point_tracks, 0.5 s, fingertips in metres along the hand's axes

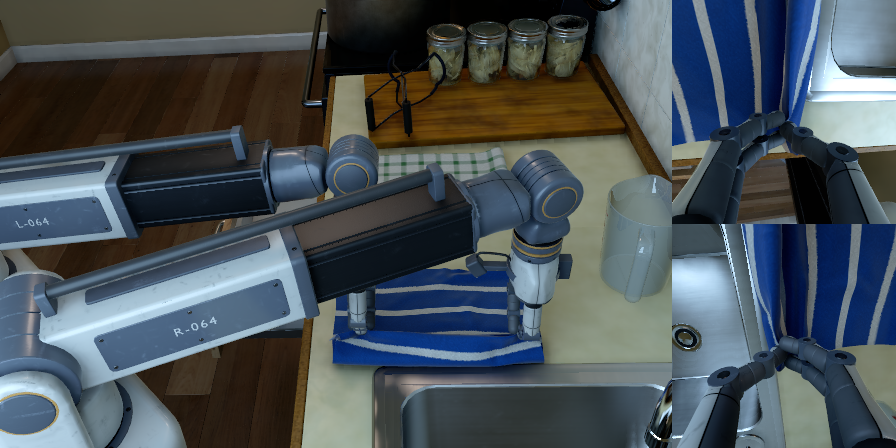R 256 142 966, 7 76 65, 7 -65 76, 0, tips 0 -5 143, 12 3 144, -12 7 145. L 35 140 990, 6 86 51, -8 51 -86, 0, tips 0 4 143, 12 -7 146, -12 -5 145. Camera 1693, -7 -79 -61
0: (532.2, 263.7, 0.888)
1: (523.4, 332.8, 0.958)
2: (521.4, 321.7, 0.973)
3 thumb: (0.000, -0.005, 0.143)
4 index: (0.012, 0.003, 0.144)
5 middle: (-0.012, 0.007, 0.145)
10: (356.3, 251.2, 0.930)
11: (359.7, 327.7, 0.982)
12: (360.4, 318.7, 0.999)
13 thumb: (0.000, 0.004, 0.143)
14 index: (0.012, -0.007, 0.146)
15 middle: (-0.012, -0.005, 0.145)

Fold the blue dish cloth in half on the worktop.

0: (523.6, 254.4, 0.926)
1: (515.9, 311.3, 1.010)
2: (514.3, 299.6, 1.023)
3 thumb: (0.000, 0.001, 0.139)
4 index: (0.012, -0.001, 0.142)
5 middle: (-0.012, -0.001, 0.142)
10: (354.4, 242.4, 0.962)
11: (360.7, 307.3, 1.033)
12: (361.2, 297.2, 1.048)
13 thumb: (0.000, -0.004, 0.139)
14 index: (0.012, 0.002, 0.142)
15 middle: (-0.012, 0.000, 0.143)
